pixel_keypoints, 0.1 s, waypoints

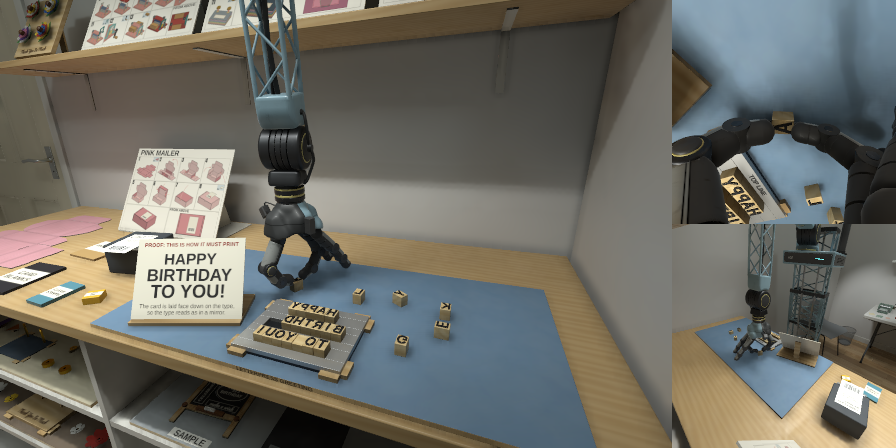R -84 120 735, 3 95 32, 72 -24 65, 16, tips 0 -22 158, 30 119 161, 0 18 160, -30 119 162. Camera 374, -3 -95 -31

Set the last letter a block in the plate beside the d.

R456503500456584507464579494t500500499i500495504m500497499r500495504
